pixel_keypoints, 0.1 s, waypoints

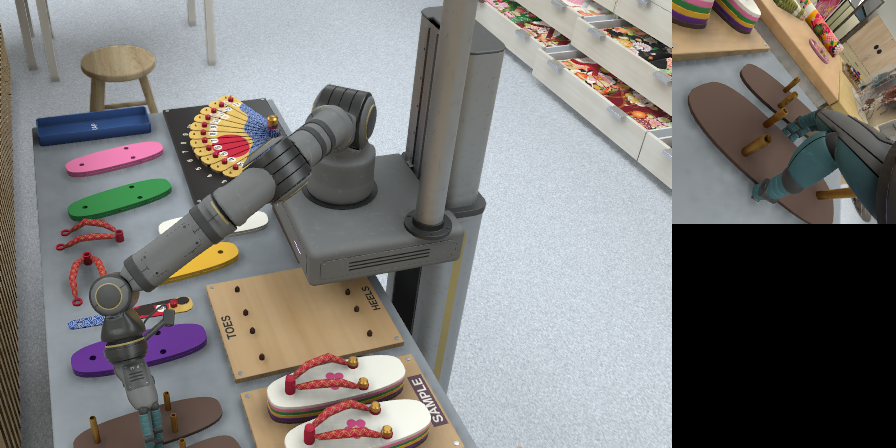R -293 315 1206, -4 81 58, 39 55 -74, 71, tips 13 -2 104, 18 81 106, 3 82 105. Base. Camera 984, 5 -80 -60

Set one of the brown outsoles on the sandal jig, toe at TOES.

R306717500309771496319823505t500507501i500495501m500498500 B500500500
